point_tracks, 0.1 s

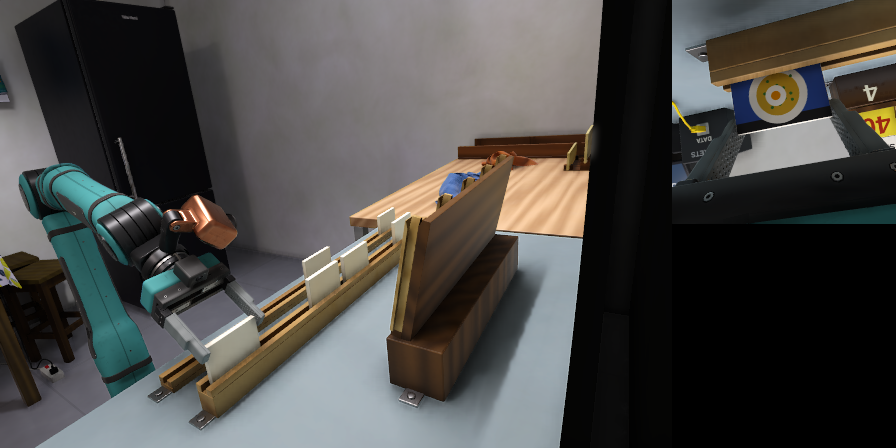R -144 148 534, 73 61 -30, 57 -31 76, 87. Camera 373, -11 -95 -30
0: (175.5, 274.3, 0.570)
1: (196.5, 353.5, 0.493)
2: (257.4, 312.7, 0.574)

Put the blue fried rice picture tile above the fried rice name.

0: (175.4, 273.1, 0.569)
1: (199.5, 350.2, 0.495)
2: (255.3, 313.1, 0.570)
